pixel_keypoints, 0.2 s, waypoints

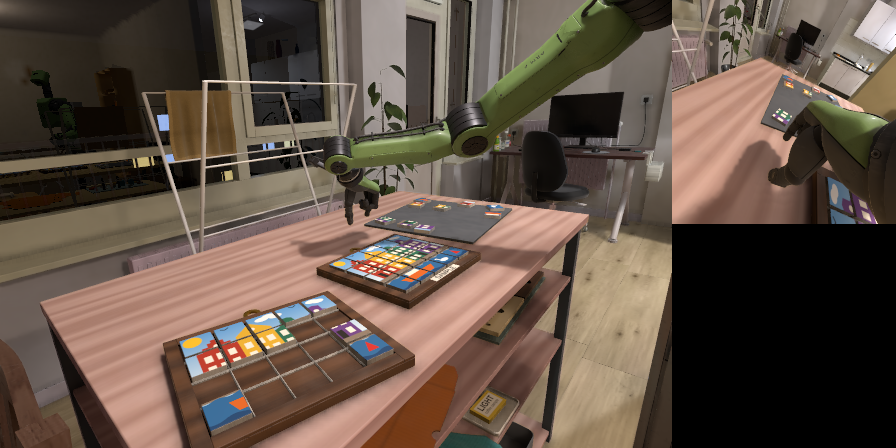R 62 -22 1012, -2 88 48, 70 -33 64, 34, tips 15 13 124, 15 80 126, 7 44 74, -10 40 66. Base. Camera 335, -5 -96 -29

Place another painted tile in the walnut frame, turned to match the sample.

R524424499515491499528482499t499501500i500500500m500500500r500500500 B500500448
